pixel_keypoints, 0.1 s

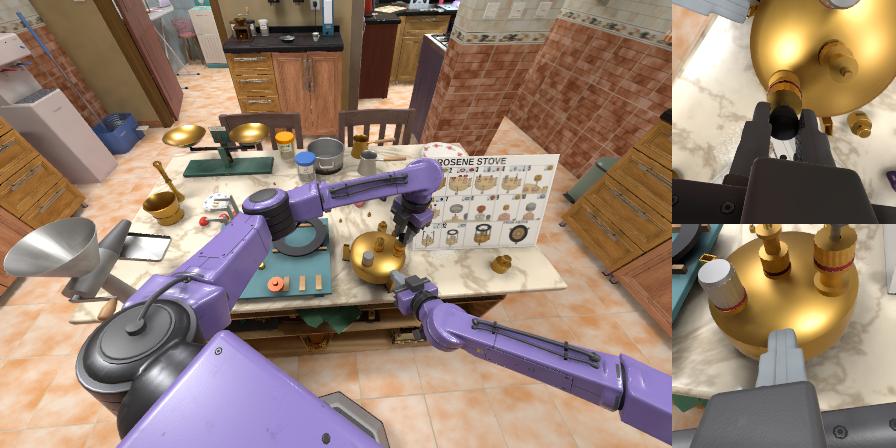R 165 145 679, -28 -30 91, 94 -26 21, 0. L 190 34 685, 0 65 76, -56 -63 54, 23. Base. Head 31 49. Camera 701, 0 -66 -75

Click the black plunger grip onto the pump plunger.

R583614506555578506561574506 L575473506561512501570524508 B500500500 E499500
